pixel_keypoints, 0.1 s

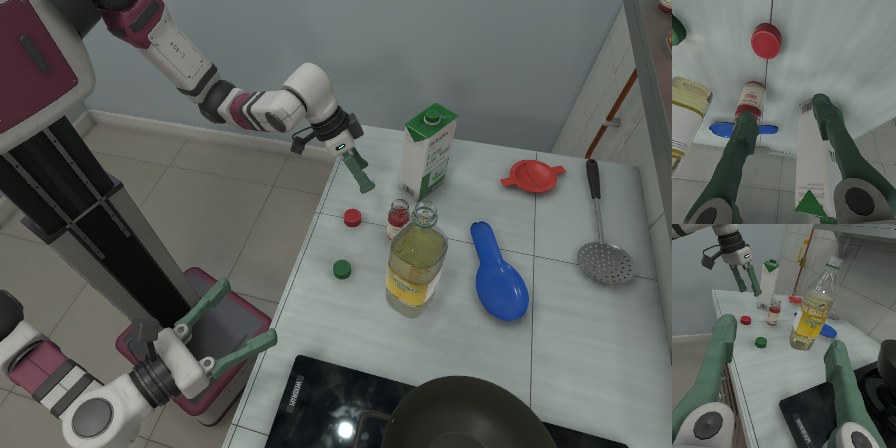R -130 126 601, 72 -53 45, 70 56 -45, 96. L 53 -101 850, 48 62 63, -13 -66 74, 61. Camera 742, -5 -59 -81

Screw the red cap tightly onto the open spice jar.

R333717500 L493384510509435516523466518
